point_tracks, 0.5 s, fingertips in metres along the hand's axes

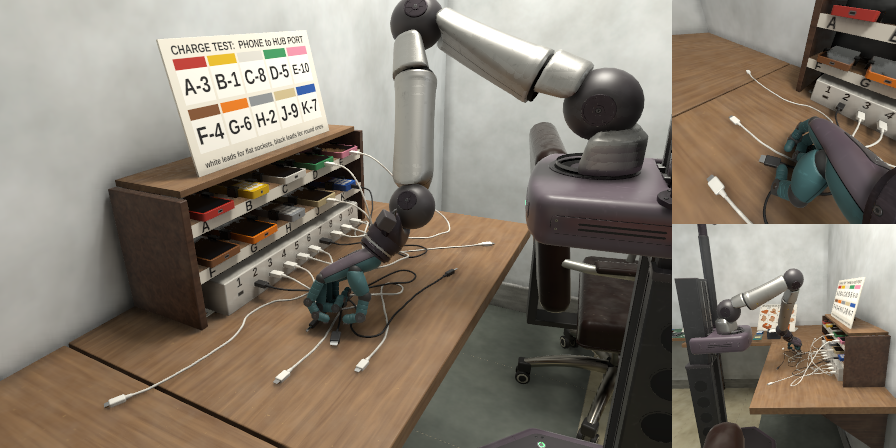R 0 169 826, -7 99 -11, -97 -4 24, 11, tips 17 28 106, 17 65 108, 7 44 74, -10 41 66, -21 39 60. Base. Camera 479, -5 -93 -37
0: (339.7, 252.7, 0.839)
1: (344.0, 325.9, 0.822)
2: (325.8, 324.2, 0.830)
3 thumb: (0.017, 0.028, 0.106)
4 index: (0.017, 0.065, 0.108)
5 middle: (0.007, 0.044, 0.074)
6 ring: (-0.010, 0.041, 0.066)
7 little: (-0.021, 0.039, 0.060)
base: (0.000, 0.000, 0.000)

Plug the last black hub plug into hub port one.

0: (349.9, 265.6, 0.825)
1: (350.8, 340.1, 0.814)
2: (332.8, 336.8, 0.825)
